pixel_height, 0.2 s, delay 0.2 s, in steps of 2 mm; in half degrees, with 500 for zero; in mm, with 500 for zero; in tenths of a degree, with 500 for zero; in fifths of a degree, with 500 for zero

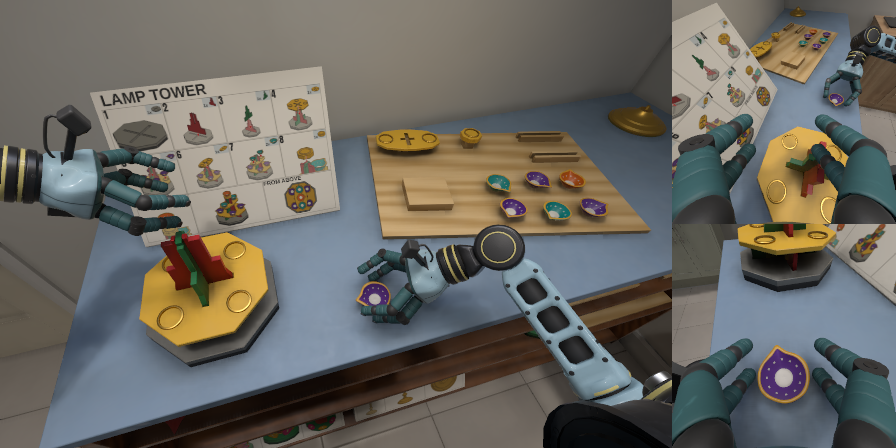R 64 516 282, -81 58 -1, -2 -1 100, 63, tips 19 -40 131, 19 39 131, -19 40 131, -19 -40 131. L -237 316 329, 70 58 42, 51 1 -86, 64, tips 19 40 131, 19 -40 131, -19 -40 131, -19 40 131. Base. Head -15 49. Camera 1347, 0 76 65, 100 0 0

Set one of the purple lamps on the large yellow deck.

R373287422500500500501t500500500i500500500m500500500 L247214501500500499501t500500500i500500500m500500500r500500500 B500500500
